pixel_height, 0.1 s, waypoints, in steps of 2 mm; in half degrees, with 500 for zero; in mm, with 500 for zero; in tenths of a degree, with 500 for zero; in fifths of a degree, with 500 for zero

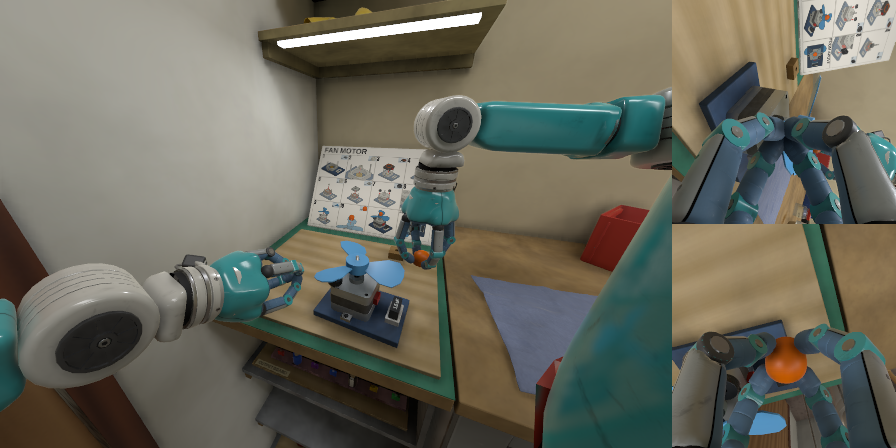R 151 215 340, 1 100 2, 6 1 -100, 23, tips 0 -17 123, 19 0 123, 0 20 122, -18 0 123. L -66 214 286, 56 36 74, -41 -65 63, 3, tips 0 8 122, 7 0 122, 0 -8 123, -7 0 122. Base. Head -44 24. Camera 1232, 0 41 91, 100 0 0

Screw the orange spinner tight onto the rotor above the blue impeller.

R403241524499458500486t500512494i483500491m500484492r516500492 L292273509500500500497t500498499i496500498m500505497r504500498 B500500500 E500500
